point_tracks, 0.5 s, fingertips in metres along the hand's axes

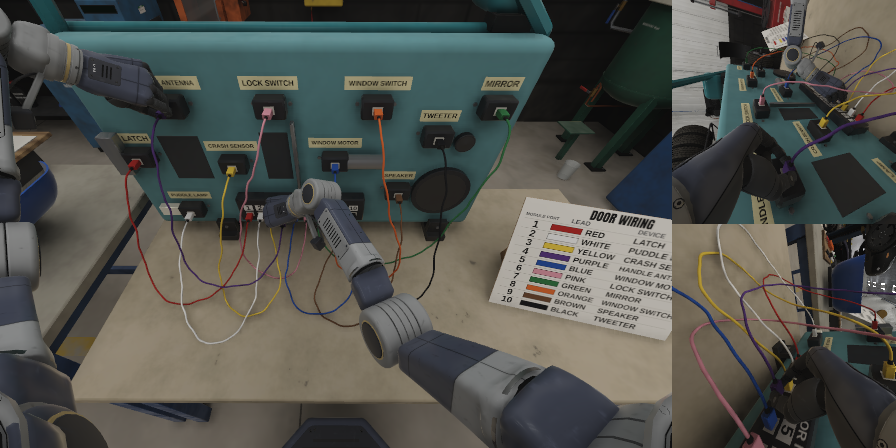R -151 -10 781, -5 6 100, -98 21 -7, 2, tips 22 37 123, 16 62 126, 7 45 62, -10 43 56, -22 42 51. L -361 -229 557, -2 1 100, -100 -4 -2, 4, tips 17 -34 124, 16 -59 125, 7 -45 63, -10 -43 56, -22 -42 51. Base. Head 0 48. Camera 710, 0 -67 -75
0: (275.5, 215.6, 0.661)
1: (286.1, 218.6, 0.782)
2: (278.6, 220.2, 0.780)
3 thumb: (0.022, 0.037, 0.123)
4 index: (0.016, 0.062, 0.126)
5 middle: (0.007, 0.045, 0.062)
6 ring: (-0.010, 0.043, 0.056)
7 little: (-0.022, 0.042, 0.051)
10: (112.2, 79.7, 0.437)
11: (152.9, 110.8, 0.557)
12: (164.6, 111.5, 0.557)
13 thumb: (0.017, -0.034, 0.124)
14 index: (0.016, -0.059, 0.125)
15 middle: (0.007, -0.045, 0.063)
16 ring: (-0.010, -0.043, 0.056)
17 little: (-0.022, -0.042, 0.051)
base: (0.000, 0.000, 0.000)
head: (0.001, 0.838)

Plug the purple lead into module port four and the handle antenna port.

0: (276.8, 211.1, 0.672)
1: (286.1, 214.8, 0.792)
2: (279.3, 216.4, 0.790)
3 thumb: (0.022, 0.052, 0.117)
4 index: (0.018, 0.046, 0.120)
5 middle: (0.006, 0.045, 0.062)
6 ring: (-0.011, 0.042, 0.056)
7 little: (-0.021, 0.041, 0.052)
10: (112.8, 79.4, 0.438)
11: (154.2, 110.5, 0.558)
12: (164.0, 111.0, 0.558)
13 thumb: (0.020, -0.063, 0.112)
14 index: (0.021, -0.031, 0.112)
15 middle: (0.007, -0.046, 0.063)
16 ring: (-0.010, -0.043, 0.057)
17 little: (-0.021, -0.042, 0.050)
head: (0.004, 0.837)
